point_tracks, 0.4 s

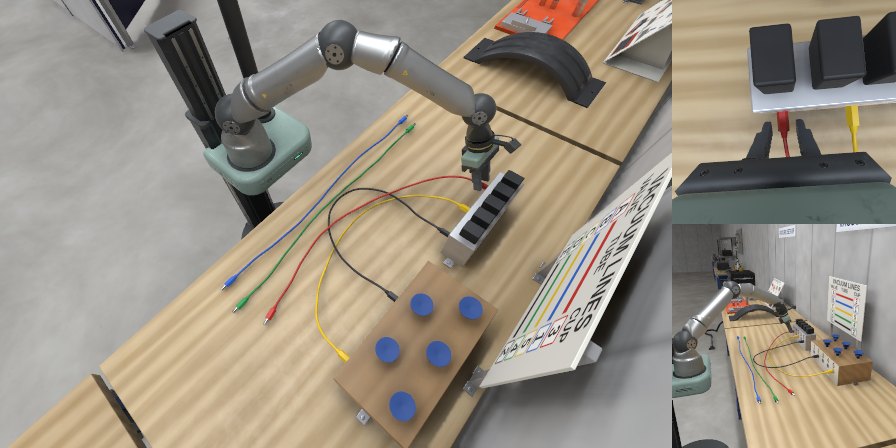R 415 -121 919, 33 68 66, -67 66 -34, 34. Base. Camera 822, -6 -51 -86
0: (479.0, 145.5, 0.840)
1: (485.3, 175.0, 0.929)
2: (475.7, 186.5, 0.910)
base: (0.000, 0.000, 0.000)

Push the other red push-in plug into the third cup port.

0: (460.6, 139.2, 0.814)
1: (468.8, 171.8, 0.899)
2: (456.5, 182.4, 0.883)
